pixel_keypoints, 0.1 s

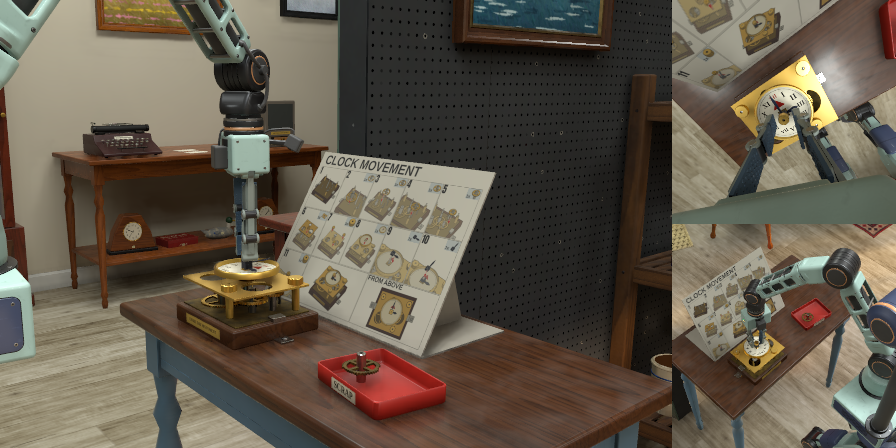R -147 34 1174, 0 98 20, 35 19 -92, 30. Base. Camera 395, 1 -98 -19

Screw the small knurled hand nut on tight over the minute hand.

R408421500401526494421533506 B500500500
